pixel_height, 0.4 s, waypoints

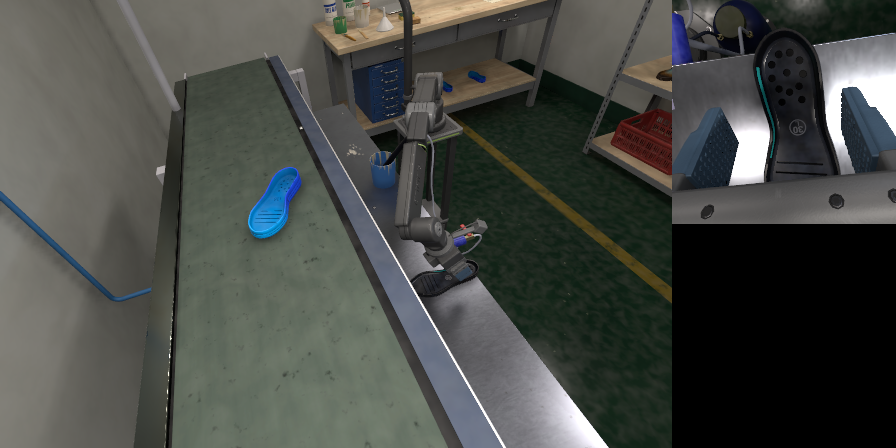R 204 741 567, 44 88 15, 33 0 -95, 79. Camera 802, -10 70 71, 99 14 0

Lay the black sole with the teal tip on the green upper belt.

R452270026500501500500
